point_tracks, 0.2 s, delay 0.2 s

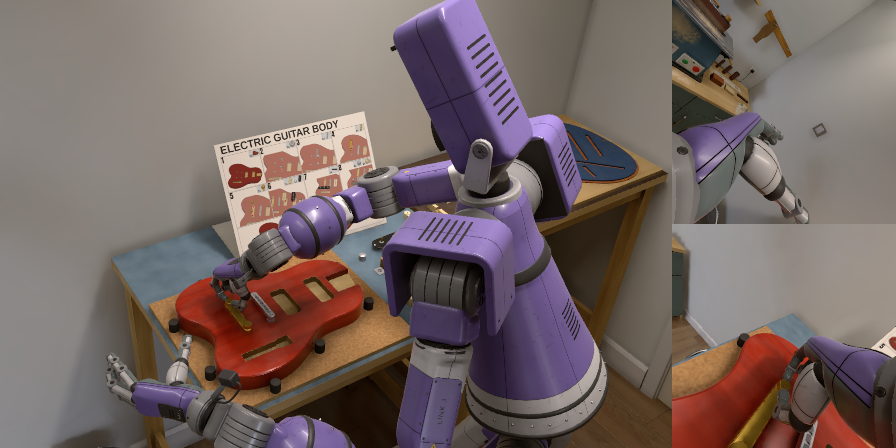R -229 174 1661, -6 81 58, -75 -42 51, 5, tips 17 32 106, 19 60 108, 7 44 64, -10 42 57. L -290 200 1198, -32 -57 76, 95 -24 21, 96, tips 15 12 123, 21 -106 124, 4 -106 125, -13 -107 122. Base. Camera 1181, 5 -81 -58
0: (228.2, 259.8, 1.592)
1: (233.5, 305.9, 1.655)
2: (225.7, 300.5, 1.668)
3: (0.017, 0.032, 0.106)
4: (0.019, 0.060, 0.108)
5: (0.007, 0.044, 0.064)
6: (-0.010, 0.042, 0.057)
10: (160.3, 408.5, 1.107)
11: (185.9, 340.6, 1.210)
12: (111.9, 361.4, 1.186)
13: (0.015, 0.012, 0.123)
14: (0.021, -0.106, 0.124)
15: (0.004, -0.106, 0.125)
16: (-0.013, -0.107, 0.122)
base: (0.000, 0.000, 0.000)

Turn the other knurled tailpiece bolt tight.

0: (227.7, 259.9, 1.591)
1: (231.7, 306.0, 1.654)
2: (227.5, 300.6, 1.667)
3: (0.020, 0.054, 0.093)
4: (0.023, 0.040, 0.095)
5: (0.007, 0.045, 0.063)
6: (-0.010, 0.043, 0.056)
10: (160.1, 408.9, 1.107)
11: (185.7, 340.9, 1.210)
12: (111.6, 361.7, 1.186)
